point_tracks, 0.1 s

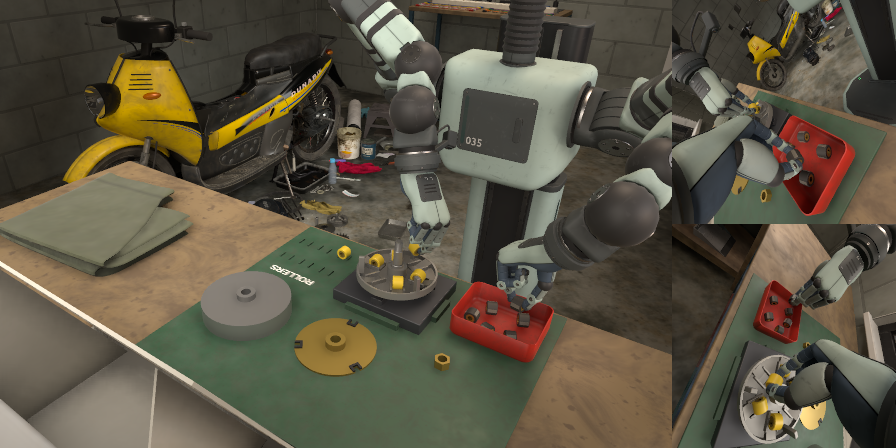R 127 31 819, -19 74 64, 39 66 -64, 4, tips 13 28 104, 13 50 105, 6 38 52, -8 36 48. L 250 102 732, -2 87 49, 65 38 -66, 4, tips 13 -27 104, 13 -49 105, 6 -38 53, -9 -36 46. Base. Camera 519, 1 -87 -49
0: (443.2, 181.1, 0.742)
1: (414.0, 237.7, 0.827)
2: (421.6, 248.4, 0.812)
3: (0.013, 0.028, 0.104)
4: (0.013, 0.050, 0.105)
5: (0.006, 0.038, 0.052)
6: (-0.008, 0.036, 0.048)
10: (535.5, 220.8, 0.673)
11: (525.5, 301.6, 0.724)
12: (510.3, 293.3, 0.740)
13: (0.013, -0.027, 0.104)
14: (0.013, -0.049, 0.105)
15: (0.006, -0.038, 0.053)
16: (-0.009, -0.036, 0.046)
base: (0.000, 0.000, 0.000)

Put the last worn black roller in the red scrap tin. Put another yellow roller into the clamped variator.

0: (442.9, 187.6, 0.748)
1: (414.8, 244.3, 0.832)
2: (421.0, 253.2, 0.818)
3: (0.014, 0.041, 0.100)
4: (0.015, 0.037, 0.100)
6: (-0.008, 0.035, 0.048)
10: (531.5, 235.9, 0.684)
11: (520.7, 313.7, 0.736)
12: (508.2, 306.6, 0.749)
13: (0.015, -0.041, 0.099)
14: (0.016, -0.035, 0.099)
